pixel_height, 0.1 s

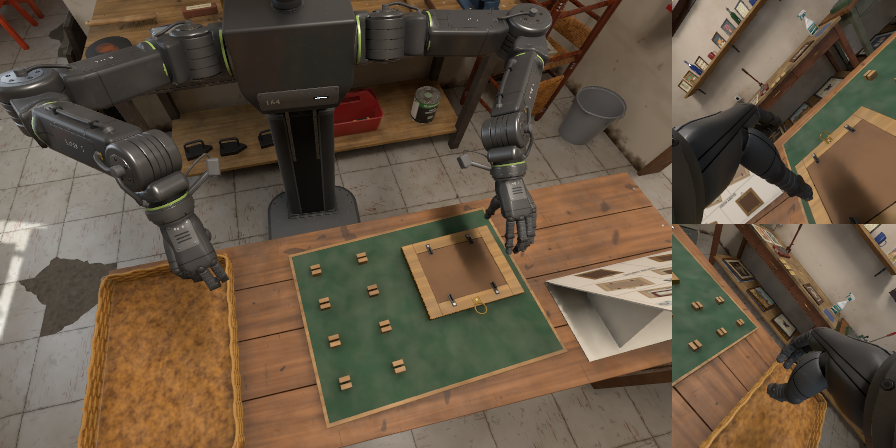R -205 523 213, 0 100 0, 43 0 -90, 30, tips 13 18 104, 20 61 105, 5 60 105, -8 33 56, -17 33 50. L 339 621 331, 7 97 -25, -17 26 95, 81, tips 12 10 103, 18 -89 104, 3 -90 105, -10 -90 102, -23 -88 86. Base. Camera 808, 0 87 49, 100 1 0

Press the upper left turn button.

done
